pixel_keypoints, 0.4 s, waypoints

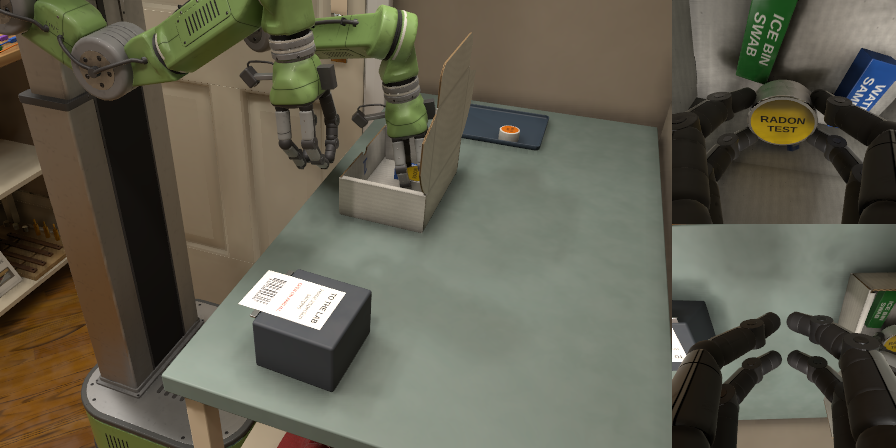R -31 -99 924, 16 85 50, 38 -52 77, 4, tips 19 -10 147, 18 10 147, -18 10 147, -18 -10 147. L 144 -87 1115, 23 82 52, 14 -56 82, 42, tips 19 28 146, 18 -30 146, -18 -30 146, -18 27 146. Base. Camera 597, 0 -83 -55

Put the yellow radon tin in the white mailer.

R462279501474402503480393499t500499500i500500500m500500500r500500500 L569358517582439509580459521t500489497i500514496m500516496r500485496 B500500500
